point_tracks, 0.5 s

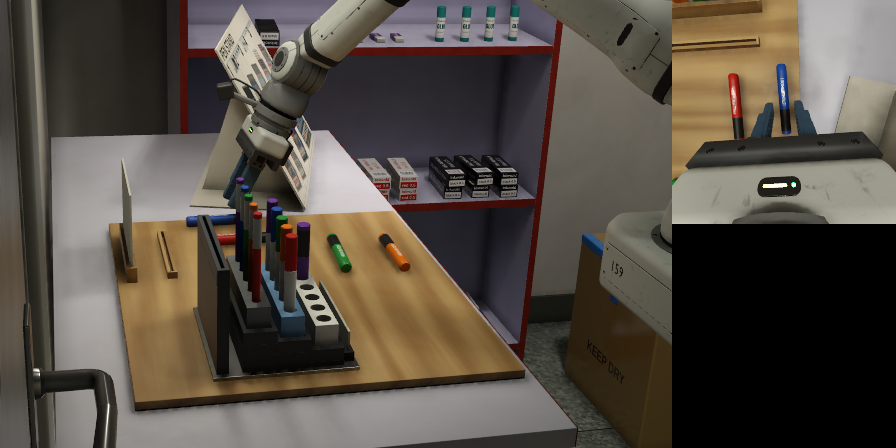R -158 -42 1698, -46 86 20, -27 -36 89, 29. Base. Camera 630, 4 -93 -36
0: (267.9, 127.5, 1.674)
1: (236.3, 201.2, 1.676)
2: (230.2, 190.5, 1.720)
base: (0.000, 0.000, 0.000)

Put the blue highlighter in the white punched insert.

0: (268.1, 146.4, 1.685)
1: (234.6, 216.2, 1.699)
2: (232.1, 211.7, 1.717)
